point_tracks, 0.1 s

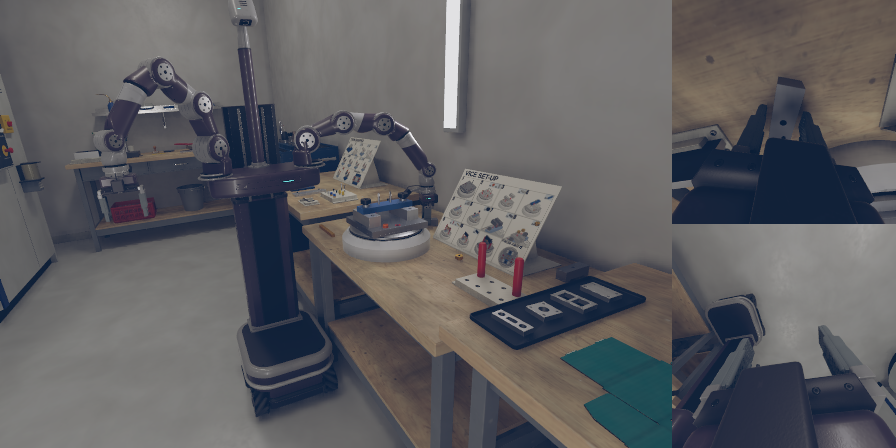R -649 -29 1161, 6 95 30, -93 17 -34, 94. L 400 -20 1658, 6 95 30, -5 30 -95, 48. Base. Camera 537, -6 -95 -30
0: (117.0, 175.3, 1.125)
1: (146.3, 210.6, 1.181)
2: (105.4, 216.5, 1.142)
10: (425.7, 192.2, 1.623)
11: (426.7, 220.9, 1.626)
12: (423.9, 216.4, 1.691)
base: (0.000, 0.000, 0.000)

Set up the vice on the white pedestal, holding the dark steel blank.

0: (116.8, 175.4, 1.125)
1: (146.2, 210.7, 1.181)
2: (105.3, 216.6, 1.142)
10: (425.6, 192.6, 1.623)
11: (426.6, 221.3, 1.627)
12: (423.8, 216.8, 1.692)
